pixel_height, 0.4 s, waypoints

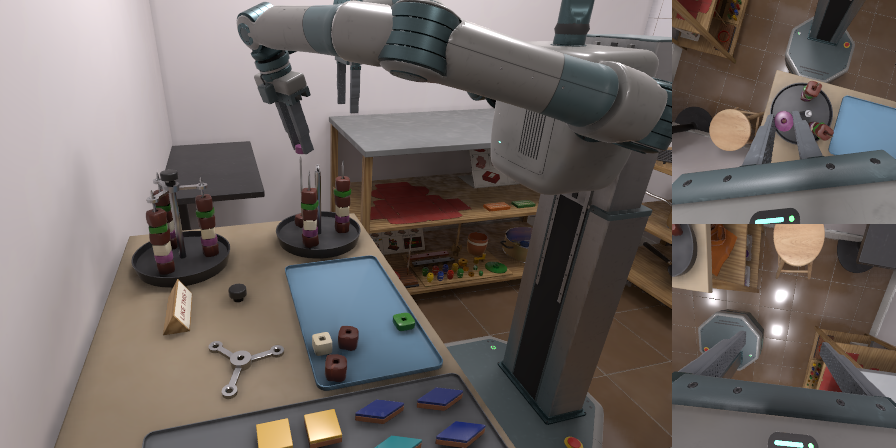R 36 260 1333, 0 100 0, -25 0 97, 128. L -74 278 961, 27 94 20, 62 -1 -79, 29. Base. Camera 496, 0 44 90, 100 -1 0

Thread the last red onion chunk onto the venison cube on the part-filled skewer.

R347103236500500500500 L299144216500500501497 B500500500
